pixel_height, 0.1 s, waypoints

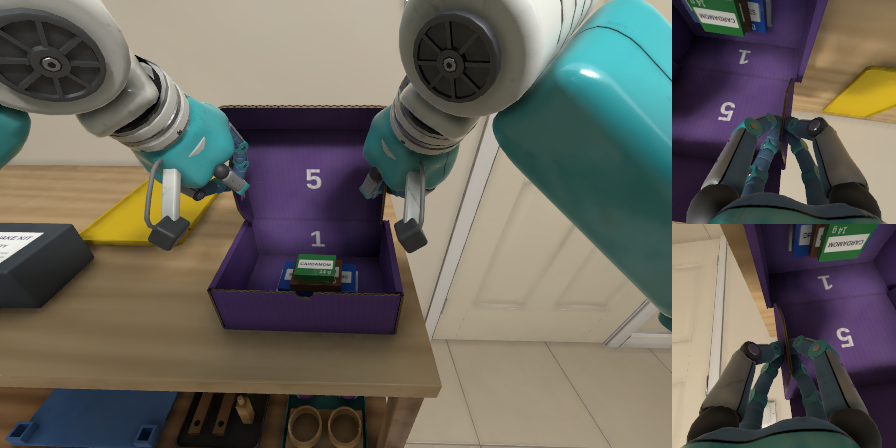R 63 156 307, -6 75 66, -61 -55 57, 3, tips 0 -6 122, 10 0 122, 0 10 122, -8 0 123. L -127 152 309, 10 73 67, -64 57 -52, 2, tips 0 7 123, 8 0 123, 0 -8 124, -9 0 123. Base. Head 0 36. Camera 332, 0 58 81, 100 0 0

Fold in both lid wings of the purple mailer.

R383185173504501500497t499512493i488497493m498487493r516498490 L234182174504498500498t500489494i483500490m500518489r515500491 B500500500 E500500
